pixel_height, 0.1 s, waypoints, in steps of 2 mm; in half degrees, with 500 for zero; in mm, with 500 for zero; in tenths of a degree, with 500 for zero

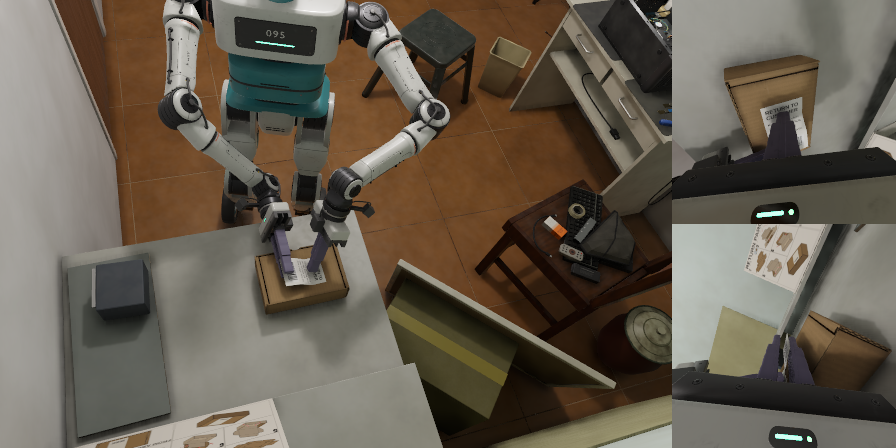R 21 1207 537, 27 -1 -96, -25 96 -8, 14. L 89 1224 560, -21 88 -43, 31 -36 -88, 0. Base. Camera 2144, 11 87 49, 99 -12 0

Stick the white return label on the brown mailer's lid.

R286270468500500499500 L312266458501500500500 B500500500
